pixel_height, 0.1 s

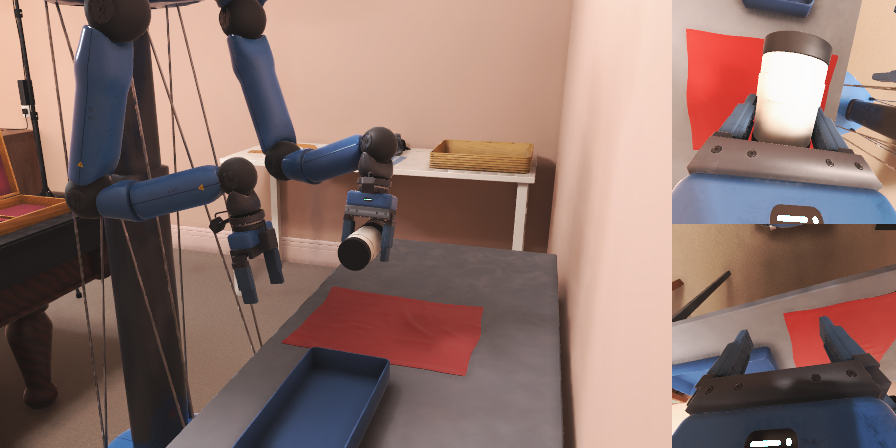R -146 454 1068, 19 98 -8, 39 0 92, 94. L 57 404 1125, -13 94 -31, -92 0 39, 72. Base. Camera 568, 0 29 96, 100 1 0

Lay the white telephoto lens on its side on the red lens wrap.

R262286115500500500500 L364251166500500500490 B521496508
